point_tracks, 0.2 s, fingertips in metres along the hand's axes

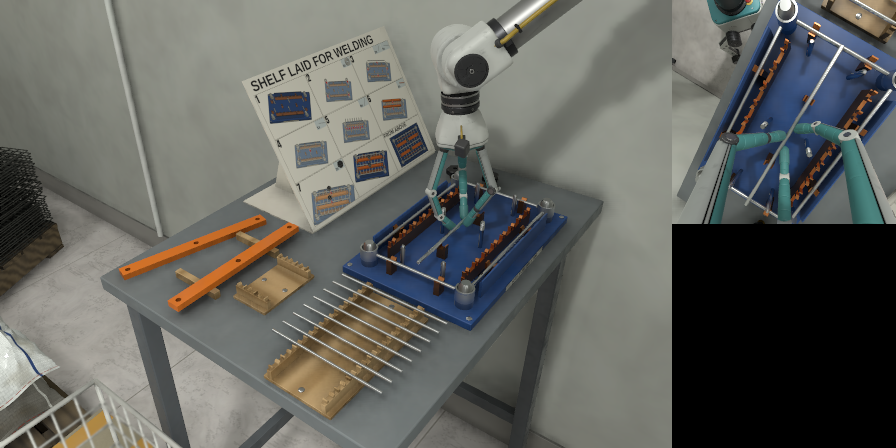R 222 -5 1069, 13 87 48, -77 -21 60, 20, tips 0 -3 197, 20 12 200, -20 12 200. Base. Camera 640, -3 -84 -55
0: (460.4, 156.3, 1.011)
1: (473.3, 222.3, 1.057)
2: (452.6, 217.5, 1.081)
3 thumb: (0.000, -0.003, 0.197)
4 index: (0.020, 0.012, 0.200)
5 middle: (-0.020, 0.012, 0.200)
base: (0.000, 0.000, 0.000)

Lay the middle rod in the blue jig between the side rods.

0: (460.7, 157.3, 1.012)
1: (469.4, 222.4, 1.062)
2: (456.4, 219.3, 1.077)
3 thumb: (0.000, 0.001, 0.196)
4 index: (0.018, 0.008, 0.199)
5 middle: (-0.018, 0.009, 0.199)
